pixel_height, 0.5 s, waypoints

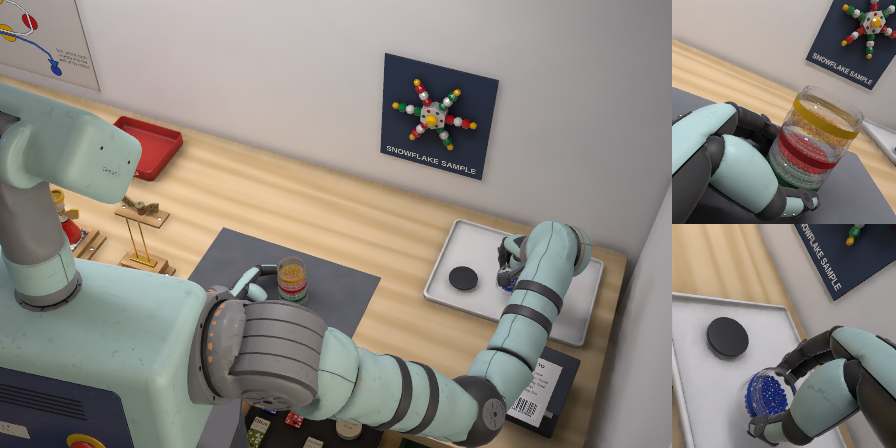R 288 1085 862, 1 100 0, -19 1 98, 42, tips 13 11 105, 17 65 105, 3 66 105. L -86 1134 869, 94 34 -4, -5 1 -100, 43, tips 14 -13 104, 18 -67 106, 5 -68 105. Base. Camera 1154, -1 74 67, 100 1 0

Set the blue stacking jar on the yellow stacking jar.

R434260108499409501485t502527493i500483496m501489497 L290291018499500500485t502463487i498526493m500515497 B500500500
